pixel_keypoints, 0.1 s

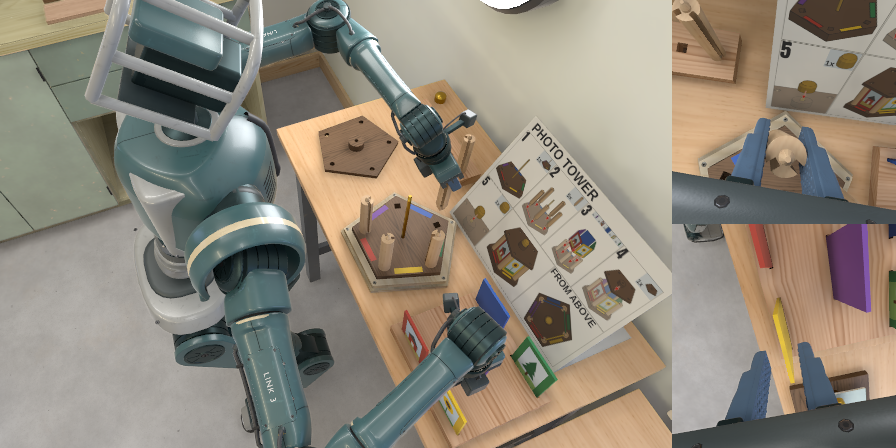R 196 260 886, 4 53 84, 92 -35 17, 26. L 242 -94 1117, 44 38 82, 30 79 -53, 26. Base. Camera 1052, -1 -56 -83

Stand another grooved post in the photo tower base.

R628696500 L597405499615451505611441493
